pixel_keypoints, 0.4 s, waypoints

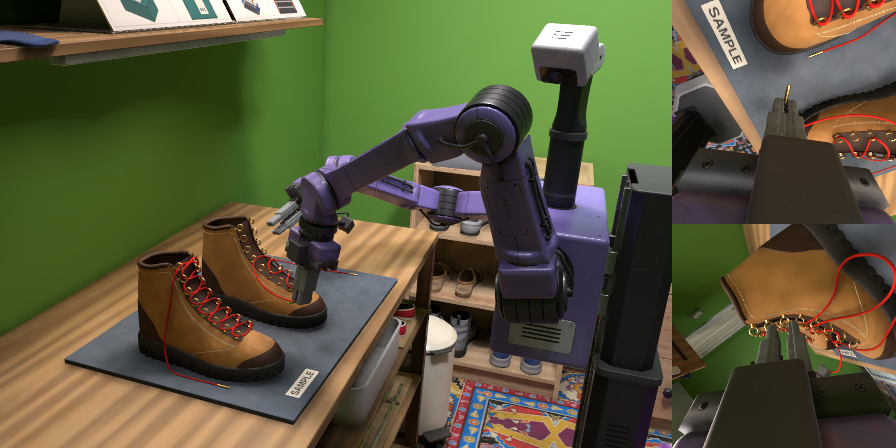R -128 4 1450, -68 58 -44, 49 81 32, 12. L -62 133 1236, -22 92 34, -63 -40 67, 3. Base. Camera 671, 4 -94 -34

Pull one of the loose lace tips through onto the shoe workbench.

R478453499436492500444510500 L480493495462574500460580500 B500500499
